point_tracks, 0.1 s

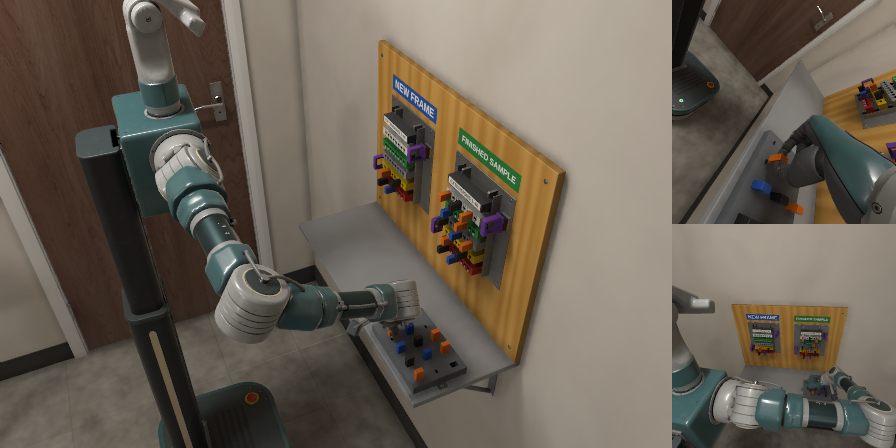R 123 229 1341, 28 69 67, -39 -55 74, 0, tips 15 36 124, 16 57 125, 7 44 65, -9 41 57, -21 41 52. Base. Camera 1974, -3 -79 -62
0: (377.6, 292.8, 1.261)
1: (392.2, 328.7, 1.334)
2: (388.1, 322.7, 1.348)
3: (0.015, 0.036, 0.124)
4: (0.016, 0.057, 0.125)
5: (0.007, 0.044, 0.065)
6: (-0.009, 0.041, 0.057)
7: (-0.021, 0.041, 0.052)
base: (0.000, 0.000, 0.000)

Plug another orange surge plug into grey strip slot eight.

0: (371.1, 284.6, 1.259)
1: (391.5, 320.9, 1.326)
2: (387.4, 315.1, 1.342)
3: (0.017, 0.052, 0.118)
4: (0.019, 0.041, 0.119)
5: (0.007, 0.045, 0.063)
6: (-0.010, 0.042, 0.056)
7: (-0.021, 0.042, 0.051)
